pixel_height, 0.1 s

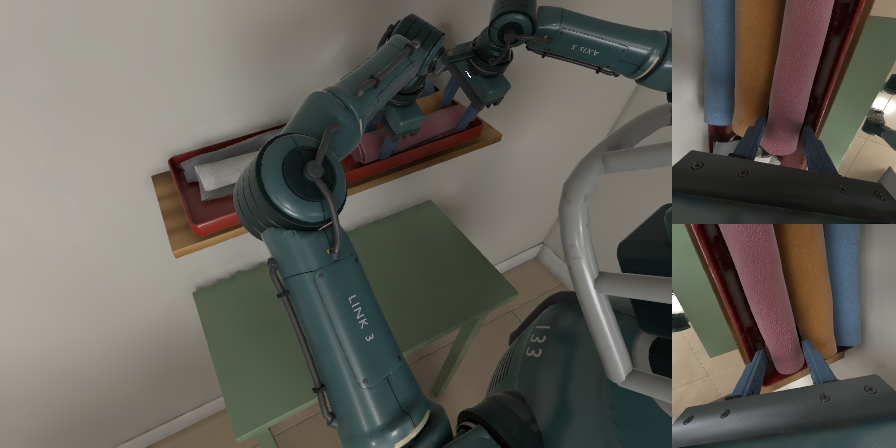R 225 427 671, -14 94 31, -42 -34 84, 50. L 70 428 585, -16 94 30, 42 34 -84, 50. Base. Camera 836, -1 75 67, 100 1 0

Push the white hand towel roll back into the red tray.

R456107420500500500500 L378134418500500500500
